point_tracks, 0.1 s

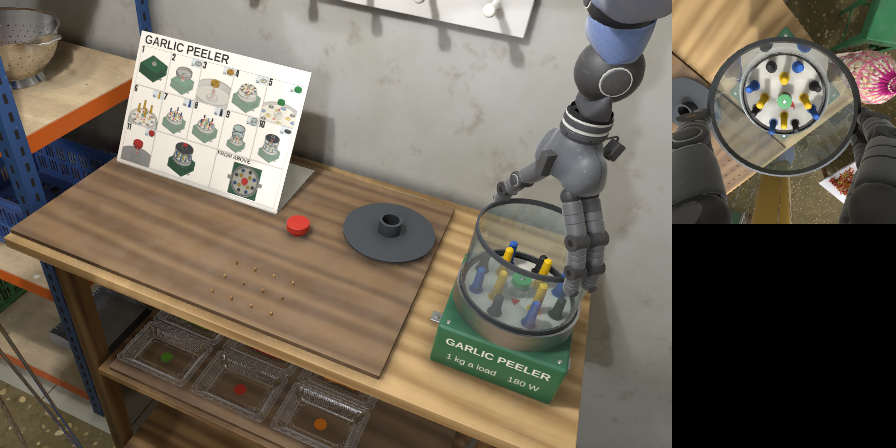R 302 20 832, -9 77 63, 32 62 -72, 152, tips 0 -102 171, 15 99 172, -15 100 172. Camera 752, 7 -78 -63
0: (565.7, 169.3, 0.756)
1: (506.2, 202.1, 0.893)
2: (573.9, 276.0, 0.770)
3: (0.000, -0.102, 0.171)
4: (0.015, 0.099, 0.172)
5: (-0.015, 0.100, 0.172)

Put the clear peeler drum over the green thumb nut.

0: (565.1, 170.4, 0.758)
1: (505.9, 203.0, 0.895)
2: (573.4, 276.8, 0.771)
3: (0.000, -0.076, 0.181)
4: (0.015, 0.078, 0.180)
5: (-0.015, 0.076, 0.181)
